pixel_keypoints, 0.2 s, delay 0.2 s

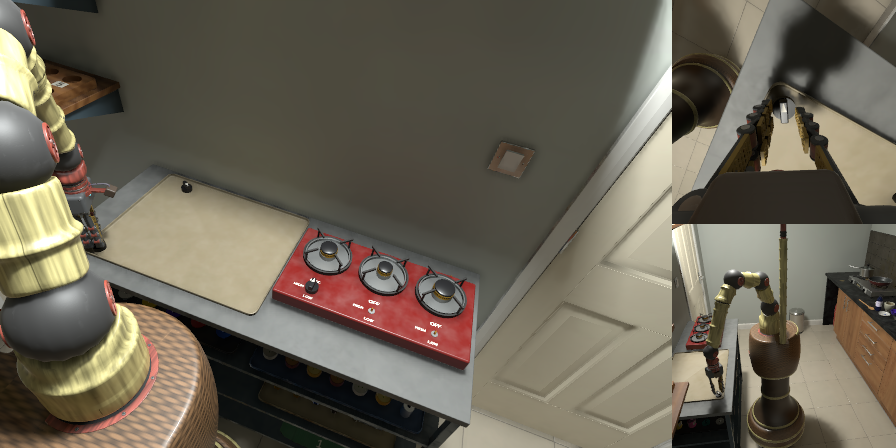R -683 34 1090, -14 72 68, -22 -69 69, 32. Base. Camera 912, 14 -72 -68

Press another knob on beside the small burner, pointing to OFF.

R248475508260525519262518499 B500500500
